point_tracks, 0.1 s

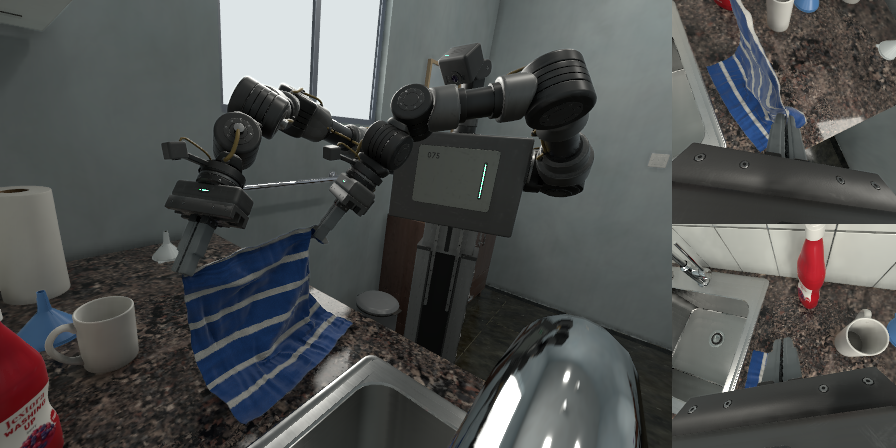R -209 58 436, -24 91 -34, -95 -14 27, 2. L -30 16 614, -61 79 11, -23 -31 92, 2. Camera 396, 7 -95 -29
0: (215.7, 189.3, 0.477)
1: (190.5, 266.2, 0.433)
2: (177.6, 263.3, 0.439)
10: (357.3, 182.1, 0.601)
11: (318.6, 229.6, 0.624)
12: (320.6, 233.3, 0.604)

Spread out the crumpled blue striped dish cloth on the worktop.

0: (207.6, 204.9, 0.506)
1: (183.5, 278.9, 0.467)
2: (173.0, 276.2, 0.473)
10: (347.9, 200.0, 0.634)
11: (307.8, 241.1, 0.657)
12: (308.7, 244.7, 0.639)
